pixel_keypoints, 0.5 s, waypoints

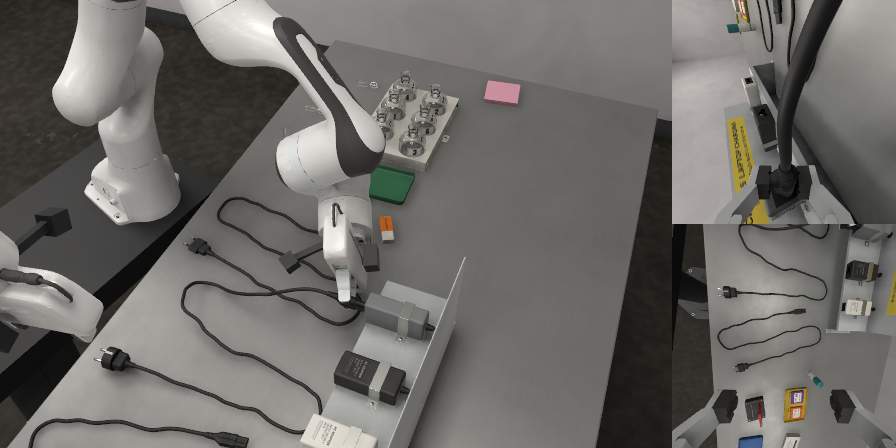R -315 110 755, 30 55 78, 91 8 -41, 80. L 17 116 1073, 2 93 -38, 18 37 91, 21. Camera 1804, -2 -69 -72

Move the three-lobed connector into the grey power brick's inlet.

R142567500 L512505498515614489513608507
